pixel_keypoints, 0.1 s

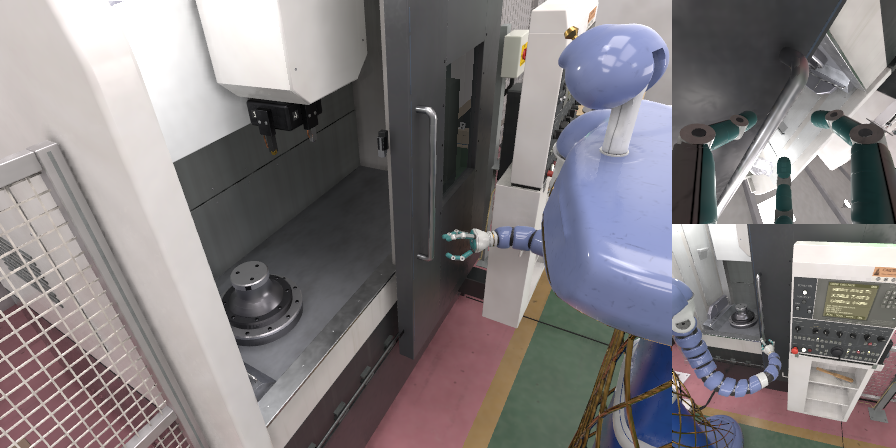R 429 74 1642, -99 11 5, 2 56 -83, 70, tips 0 -43 147, 37 21 147, -37 21 146. Camera 2113, -11 -83 -55

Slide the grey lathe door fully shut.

R640522500607518498611536504t500500500i500500500m500500500
